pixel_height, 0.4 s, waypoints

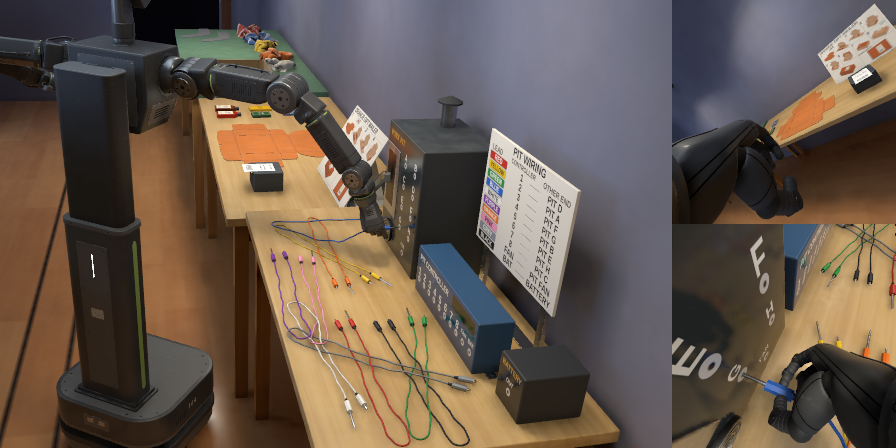R 186 898 1914, 33 73 60, 19 57 -80, 2, tips 14 27 90, 18 47 91, 5 38 53, -8 36 47, -19 35 42. L -867 747 2509, 25 94 24, -69 35 -64, 13, tips 14 -21 91, 14 -58 91, 5 -37 62, -9 -34 56, -18 -33 50. Base. Camera 994, 2 42 91, 100 -5 0

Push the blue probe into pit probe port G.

R384229096494499498498t503516491i501485490m500500500r500500501l500500500 L078104247500500500501t500500500i500500500m500500500r500500499l500501499 B500500500
